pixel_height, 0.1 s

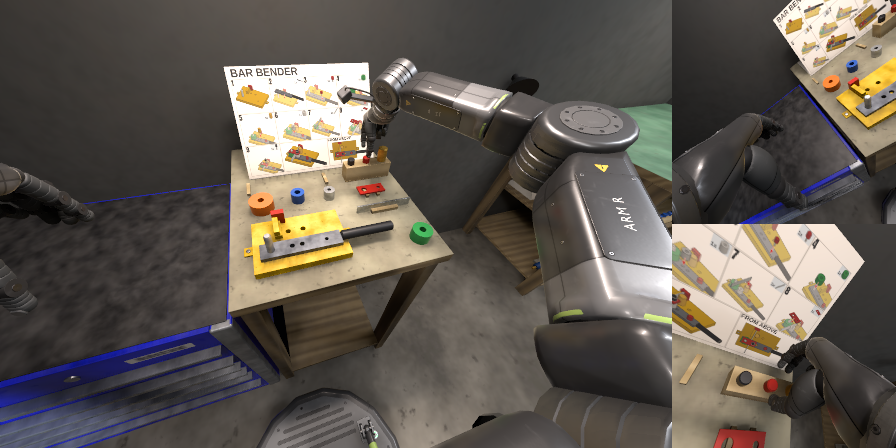R 108 333 621, 0 100 0, -3 0 100, 42, tips 15 18 125, 24 75 126, 6 75 126, -10 40 66, -22 39 60. L -298 210 143, 1 100 1, 29 0 -96, 96, tips 15 13 123, 21 -106 124, 4 -106 125, -12 -107 121, -27 -102 104. Base. Head -17 40. Camera 432, 3 73 68, 100 -4 0

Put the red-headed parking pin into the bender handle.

R366152081500500501489t500506499i500493500m500494500r500500500l500500500 L053250222500500500500t500500500i500500500m500500500r500501500l499497498 B500500500
